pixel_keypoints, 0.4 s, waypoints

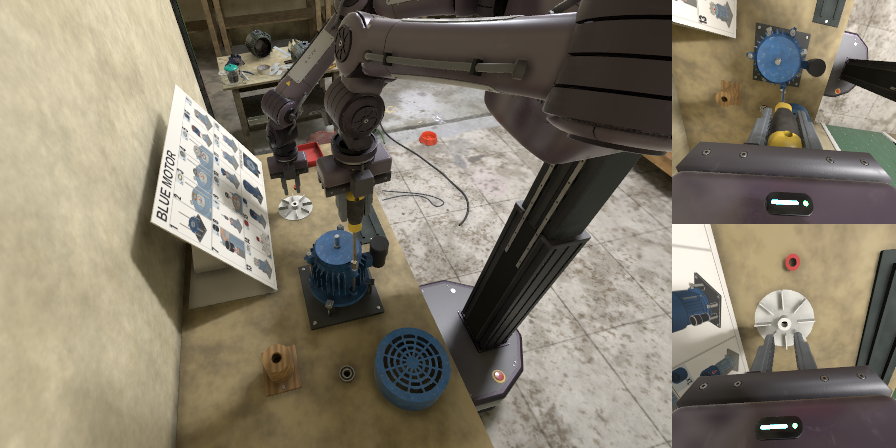R -136 -106 1081, 3 66 75, 97 -19 13, 26. L 33 -24 632, 4 65 76, 95 -27 18, 33. Base. Camera 821, -3 -66 -75

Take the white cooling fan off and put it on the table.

R450401500448449500463445500 L517403499517475502514486497 B500500500
